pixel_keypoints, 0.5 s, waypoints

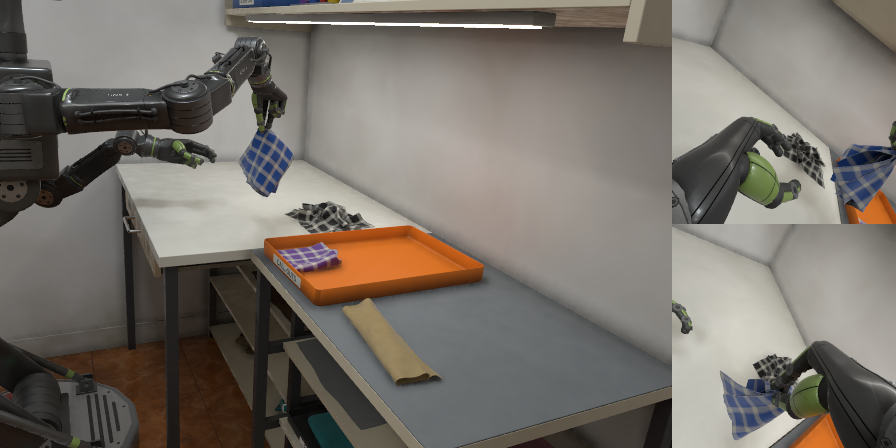R -190 -256 1524, -5 95 31, 36 -28 89, 0, tips 14 34 125, 24 47 124, 8 50 125, -10 43 56, -22 42 51. L -373 -187 1647, 86 44 -27, -41 26 -88, 41, tips 15 -19 124, 24 -75 126, 7 -74 125, -10 -40 66, -21 -39 60. Base. Camera 1318, 7 -95 -30

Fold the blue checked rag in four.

R429286500t503527490i496491496m497491495r499500500l501499500 L355365502374401498387398488t500492499i499507499m500506499r500500498l500499498 B500500500
